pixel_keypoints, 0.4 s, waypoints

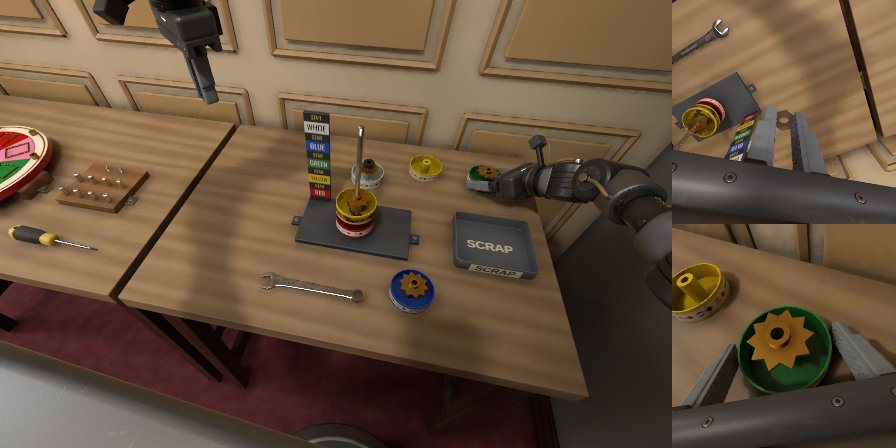R 389 -120 815, -40 -18 90, 87 -37 31, 93. L -207 -211 501, 0 64 77, -62 -60 50, 16. Base. Head 15 50. Camera 567, 0 -64 -77

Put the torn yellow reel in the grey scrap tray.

R700424464636432466671409471 L342170500368299492374306508 B500500500
